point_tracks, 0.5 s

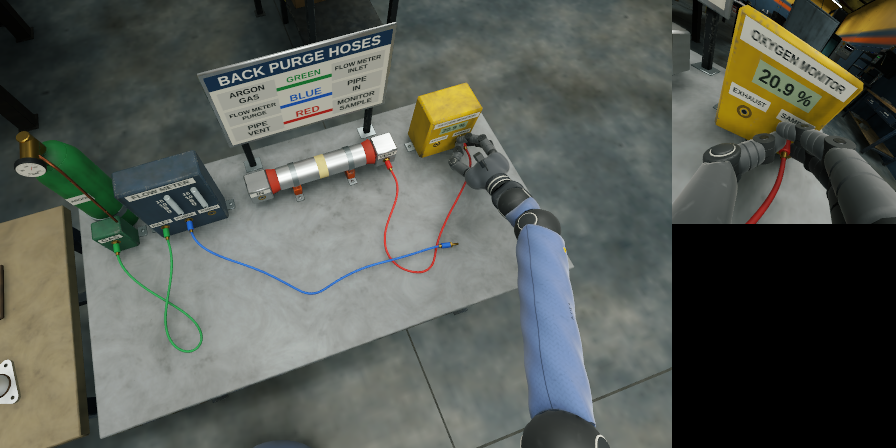R 358 -224 1087, -24 -68 70, 81 -54 -24, 0, tips 0 -9 174, 15 -1 174, -15 16 178. Base. Camera 992, -1 -38 -92
0: (483.5, 168.1, 1.003)
1: (458.8, 145.6, 1.089)
2: (465.1, 141.4, 1.084)
3: (0.000, -0.009, 0.174)
4: (0.015, -0.001, 0.174)
5: (-0.015, 0.016, 0.178)
base: (0.000, 0.000, 0.000)

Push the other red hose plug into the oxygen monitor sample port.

0: (480.7, 163.4, 1.008)
1: (456.4, 141.2, 1.094)
2: (462.6, 137.1, 1.089)
3: (0.000, 0.018, 0.159)
4: (0.015, -0.014, 0.166)
5: (-0.015, -0.011, 0.166)
